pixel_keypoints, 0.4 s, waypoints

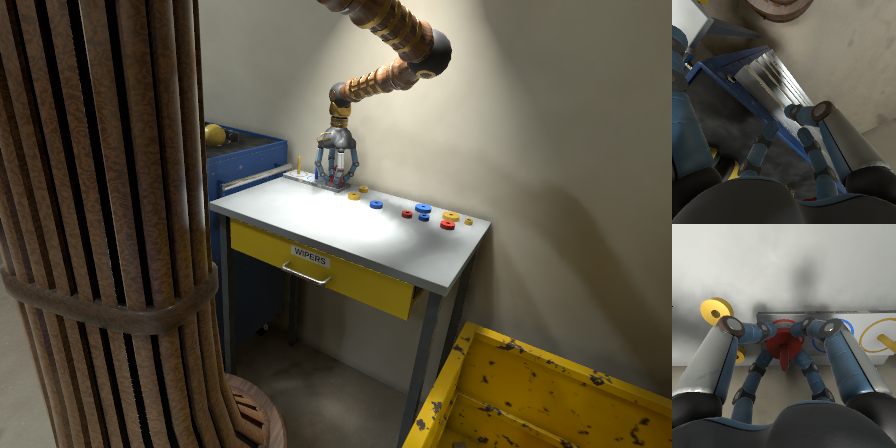R -5 -171 1440, -8 91 41, -22 -41 88, 47, tips 0 -28 178, 27 0 179, 0 38 179, -39 0 178. L -579 -272 1239, -8 91 41, -42 34 -84, 20, tips 0 14 179, 140 0 161, 0 -26 179, -45 0 179. Base. Camera 1342, 8 -91 -41

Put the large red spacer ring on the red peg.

R500383503499435507496429498t500508496i485503493m499484493r516502493 L309308500t500500500i500500500m500500500r500500501 B500500500
